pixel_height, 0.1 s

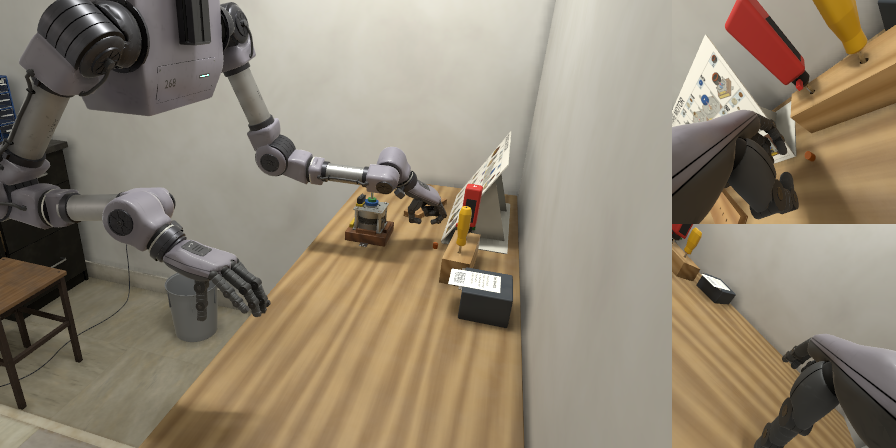R -163 481 706, 31 93 -18, 93 -34 -17, 96, tips 15 -12 123, 26 105 124, 5 106 125, -16 106 122, -40 102 103. L 279 585 1318, 6 98 18, -100 7 -6, 13, tips 16 -27 108, 23 -66 109, 5 -43 74, -11 -40 66, -27 -37 60. Base. Camera 658, 1 41 91, 100 -3 0

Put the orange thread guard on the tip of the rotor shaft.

R231308177500500500500 L430227062502475496499t500500500i500500500m500500501r500499500l500500500 B500500500
